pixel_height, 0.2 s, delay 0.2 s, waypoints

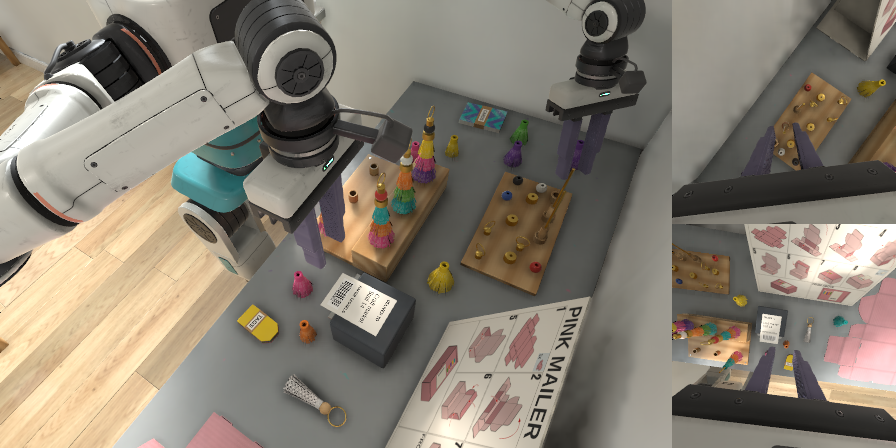R -50 431 285, 1 100 0, -54 0 -84, 33. L 387 607 542, 5 97 -25, -98 0 -21, 33. Base. Camera 773, -7 81 59, 100 8 0

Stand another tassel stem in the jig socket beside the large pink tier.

R324243342500500501499 L568176143500500500500 B500500500
